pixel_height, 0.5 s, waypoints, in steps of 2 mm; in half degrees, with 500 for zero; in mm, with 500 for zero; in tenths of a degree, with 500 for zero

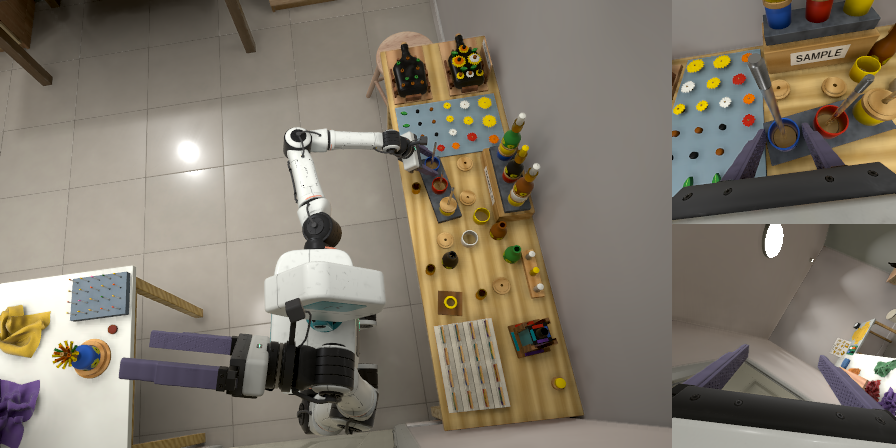R -329 671 62, -97 -24 8, -20 91 36, 128. L 178 1642 800, 57 82 6, 11 0 -99, 66. Base. Camera 1694, -10 94 33, 99 10 0

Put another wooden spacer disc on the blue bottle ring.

R145352511 L437143114499497503500 B500500500
